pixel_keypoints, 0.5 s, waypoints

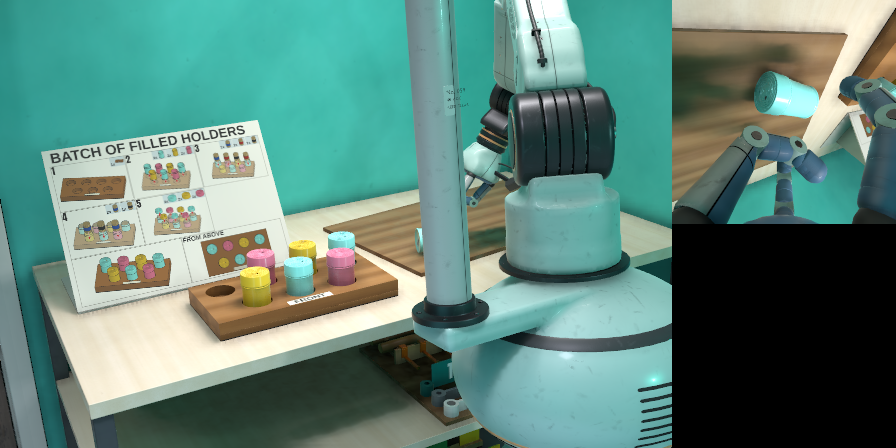R 226 -17 1614, -45 87 23, -88 -38 -28, 89, tips 0 27 97, 57 32 147, -56 33 146. Base. Camera 602, -5 -94 -33

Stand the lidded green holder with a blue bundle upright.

R648432507641526507596496509t500499499i500500500m499500501 B500500500
